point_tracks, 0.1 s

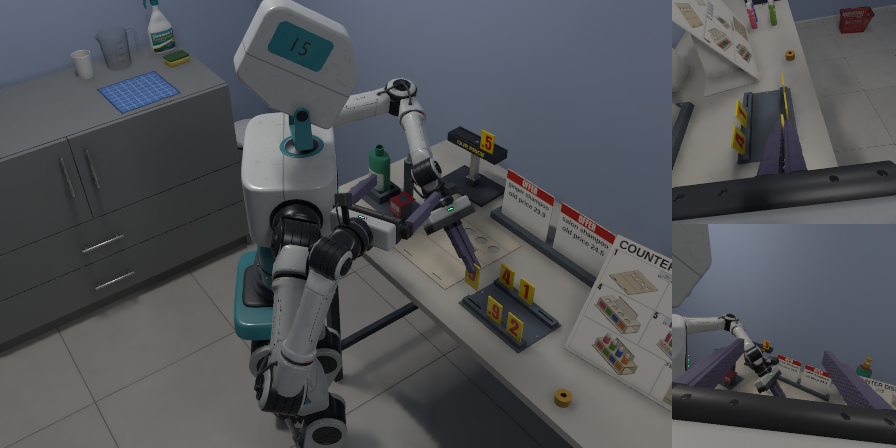R 132 -66 1414, 55 -49 68, 84 28 -47, 128. L 338 105 1754, 44 90 -5, -82 39 -42, 3. Base. Camera 1323, -4 -78 -63
0: (370.3, 219.0, 1.332)
1: (369.3, 180.1, 1.448)
2: (434.8, 199.7, 1.379)
10: (450.3, 221.9, 1.760)
11: (468.8, 267.4, 1.749)
12: (475.7, 263.6, 1.759)
base: (0.000, 0.000, 0.000)

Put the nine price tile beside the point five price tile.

0: (370.2, 218.9, 1.332)
1: (369.2, 180.1, 1.448)
2: (434.8, 199.6, 1.379)
10: (446.4, 202.3, 1.768)
11: (465.2, 247.2, 1.758)
12: (471.2, 244.0, 1.767)
